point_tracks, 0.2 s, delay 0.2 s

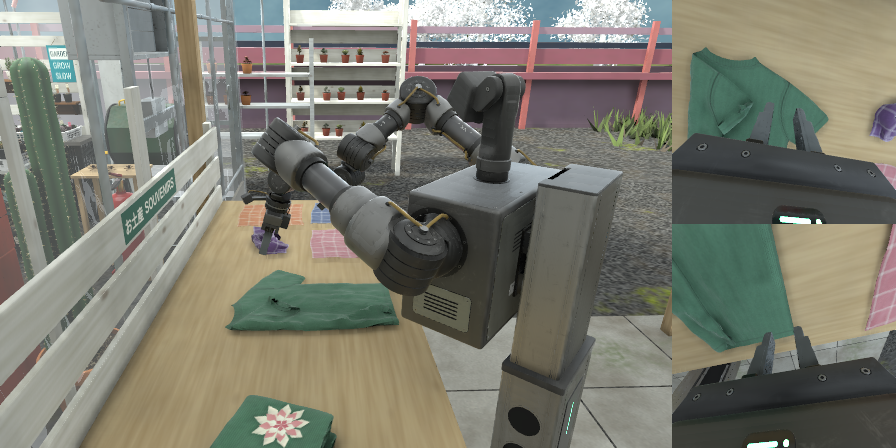R 62 62 1388, 14 92 36, -2 -36 93, 28. L -201 66 1347, -31 89 33, -2 -36 93, 28. Base. Camera 1486, 0 -93 -36
0: (351.2, 205.6, 1.345)
1: (356.9, 248.0, 1.365)
2: (355.9, 241.4, 1.410)
10: (274.9, 208.0, 1.308)
11: (264.3, 243.2, 1.370)
12: (262.3, 250.1, 1.325)
base: (0.000, 0.000, 0.000)

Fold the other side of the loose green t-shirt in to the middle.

0: (355.8, 209.1, 1.352)
1: (360.8, 251.4, 1.371)
2: (359.7, 244.8, 1.416)
10: (277.2, 210.9, 1.328)
11: (267.3, 245.0, 1.393)
12: (264.0, 251.9, 1.347)
base: (0.000, 0.000, -0.001)
